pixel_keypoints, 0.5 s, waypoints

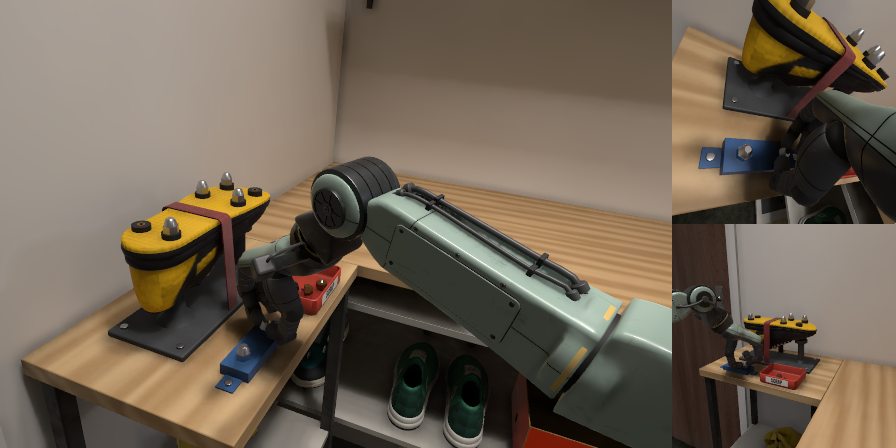R -94 144 582, -9 92 39, -63 -36 69, 4, tips 22 38 129, 24 69 132, 8 52 90, -13 48 80. Camera 386, 9 -92 -39

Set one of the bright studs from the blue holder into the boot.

R432527492434652496426641490t501510495i501491495m500499492r500500493
